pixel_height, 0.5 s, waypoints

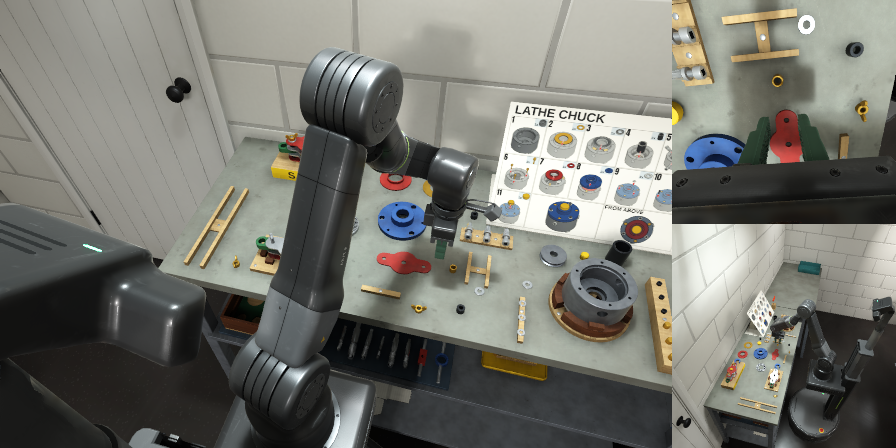R 179 836 663, -1 100 0, -29 0 -96, 30. Base. Camera 921, -5 75 67, 100 7 0

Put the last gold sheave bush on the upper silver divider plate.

R457255057500500499500 B500500500
